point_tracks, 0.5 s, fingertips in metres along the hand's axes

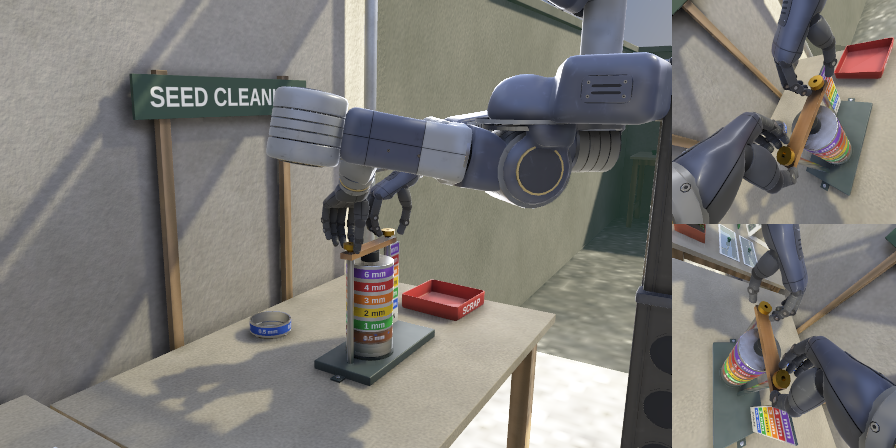R 118 12 1268, 1 98 22, -96 7 -28, 37, tips 15 21 124, 21 73 125, 4 73 125, -13 74 122, -27 75 109. L 34 39 1149, 1 98 21, 28 20 -94, 38, tips 15 -20 124, 21 -73 126, 4 -74 125, -13 -74 122, -27 -76 109. Base. Camera 561, 0 -98 -21
0: (389.3, 174.6, 1.242)
1: (400.4, 227.6, 1.276)
2: (376.3, 229.4, 1.260)
3 thumb: (0.015, 0.021, 0.124)
4 index: (0.021, 0.073, 0.125)
5 middle: (0.004, 0.073, 0.125)
6 ring: (-0.013, 0.074, 0.122)
7 little: (-0.027, 0.075, 0.109)
10: (351.9, 183.0, 1.124)
11: (356.4, 245.9, 1.121)
12: (347.5, 239.2, 1.176)
13 thumb: (0.015, -0.020, 0.124)
14 index: (0.021, -0.073, 0.126)
15 middle: (0.004, -0.074, 0.125)
16 ring: (-0.013, -0.074, 0.122)
17 little: (-0.027, -0.076, 0.109)
base: (0.000, 0.000, 0.000)

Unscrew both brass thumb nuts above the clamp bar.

0: (388.1, 174.5, 1.243)
1: (399.4, 229.8, 1.255)
2: (375.6, 227.3, 1.281)
3 thumb: (0.014, 0.021, 0.124)
10: (351.4, 183.0, 1.124)
11: (344.5, 245.6, 1.124)
12: (357.5, 239.3, 1.174)
13 thumb: (0.015, -0.019, 0.124)
14 index: (0.021, -0.074, 0.126)
15 middle: (0.004, -0.074, 0.126)
16 ring: (-0.012, -0.073, 0.122)
17 little: (-0.027, -0.075, 0.109)
